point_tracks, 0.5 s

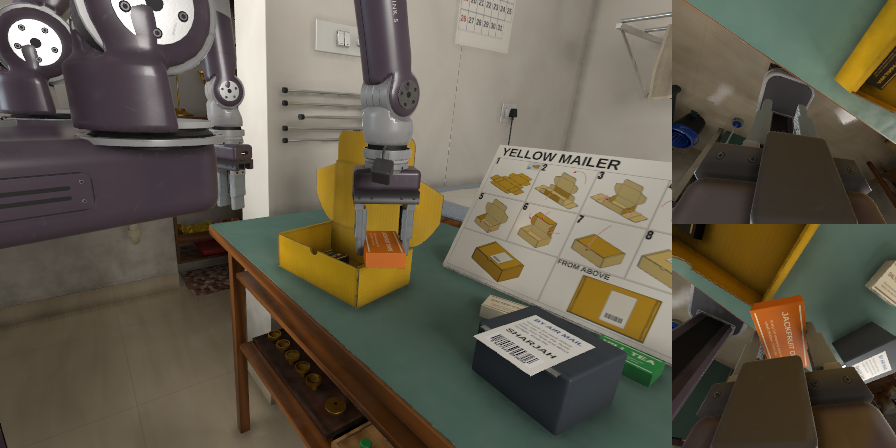R 72 34 578, -1 95 30, 100 1 0, 57. L -226 -48 791, -3 95 30, 83 19 -52, 34. Base. Camera 328, 4 -95 -30
0: (385.0, 168.4, 0.542)
1: (356.3, 244.4, 0.578)
2: (405.4, 245.1, 0.578)
10: (226.6, 143.7, 0.755)
11: (238.6, 202.7, 0.777)
12: (221.4, 198.7, 0.805)
base: (0.000, 0.000, 0.000)

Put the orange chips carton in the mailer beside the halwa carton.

0: (358.3, 160.6, 0.624)
1: (338.3, 223.9, 0.680)
2: (373.3, 232.4, 0.639)
base: (0.000, 0.000, -0.001)
